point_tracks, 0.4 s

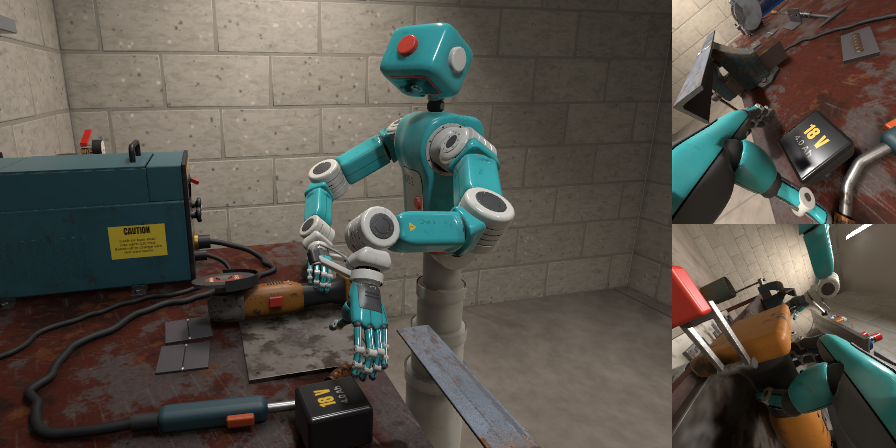R -27 129 946, -10 94 -34, 23 -31 -92, 38, tips 10 8 82, 14 56 83, 3 57 83, -8 58 80, -18 52 72. L 9 163 617, -38 90 21, -28 -33 90, 63, tips 10 22 73, 14 -84 73, 3 -84 74, -8 -85 71, -20 -81 57. Camera 432, 0 -96 -28
0: (327.4, 231.5, 0.987)
1: (318.2, 292.4, 0.973)
2: (324.2, 286.9, 0.919)
3: (0.010, 0.008, 0.082)
4: (0.014, 0.056, 0.083)
5: (0.003, 0.057, 0.083)
6: (-0.008, 0.058, 0.080)
7: (-0.018, 0.052, 0.072)
10: (379.3, 268.4, 0.591)
11: (332.6, 334.2, 0.655)
12: (352.1, 371.9, 0.580)
13: (0.010, 0.022, 0.073)
14: (0.014, -0.084, 0.073)
15: (0.003, -0.084, 0.074)
16: (-0.008, -0.085, 0.071)
17: (-0.020, -0.081, 0.057)

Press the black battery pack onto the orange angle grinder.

0: (327.3, 231.6, 0.987)
1: (318.9, 291.8, 0.966)
2: (323.4, 287.6, 0.926)
3: (0.015, 0.046, 0.065)
4: (0.013, 0.033, 0.078)
5: (0.003, 0.044, 0.081)
6: (-0.007, 0.050, 0.079)
7: (-0.018, 0.051, 0.072)
10: (370.4, 303.0, 0.583)
11: (323.7, 366.3, 0.646)
12: (343.0, 408.8, 0.571)
13: (0.010, 0.022, 0.072)
14: (0.014, -0.084, 0.074)
